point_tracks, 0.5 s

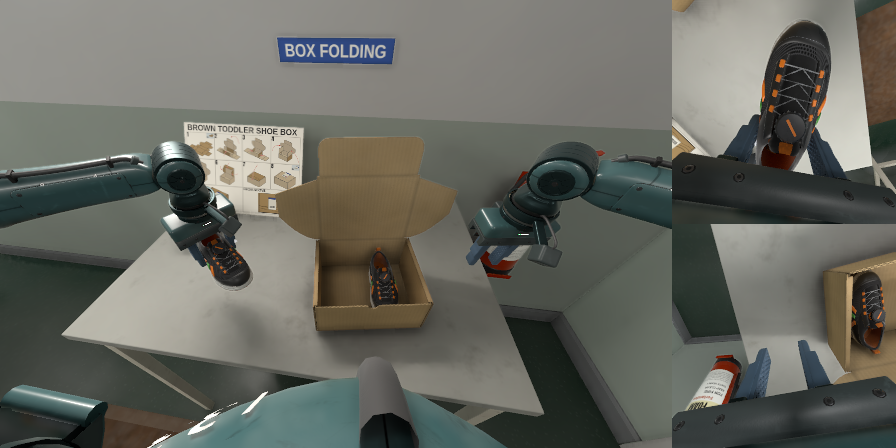R 293 67 464, -1 65 76, -100 1 -2, 36. L -255 59 500, -10 68 72, -69 48 -54, 55. Base. Head 9 41. Camera 530, 0 -75 -66
0: (519.4, 216.0, 0.374)
1: (496.6, 256.7, 0.465)
2: (468.8, 257.0, 0.464)
10: (197.2, 209.9, 0.414)
11: (197.8, 260.4, 0.480)
12: (232.0, 241.4, 0.521)
base: (0.000, 0.000, 0.000)
head: (0.151, 0.720)

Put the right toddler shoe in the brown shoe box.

0: (519.3, 215.9, 0.374)
1: (496.5, 256.6, 0.465)
2: (468.7, 256.9, 0.464)
10: (263.3, 218.0, 0.395)
11: (256.3, 263.7, 0.472)
12: (289.1, 252.1, 0.496)
